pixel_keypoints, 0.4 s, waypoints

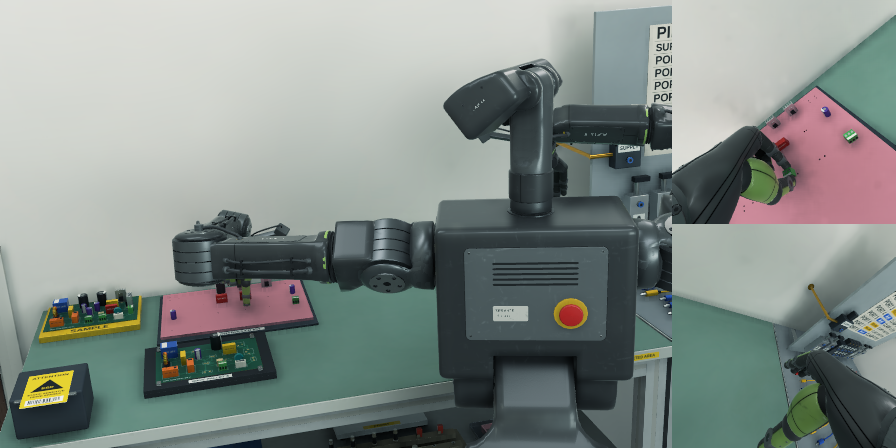R 407 -33 1695, 7 95 30, 40 -30 86, 96, tips 15 -12 123, 21 106 124, 4 106 125, -13 107 122, -28 104 102. L -199 162 1851, 7 95 30, 17 28 -94, 1, tips 15 -35 124, 16 -57 126, 7 -44 69, -10 -40 61, -21 -40 56. Base. Camera 1559, -7 -95 -30

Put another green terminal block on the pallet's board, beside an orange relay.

R699388500693487500704462500 L395517467401597469401594466t500495499i501506498m500500500r500499499l500500500 B500500500
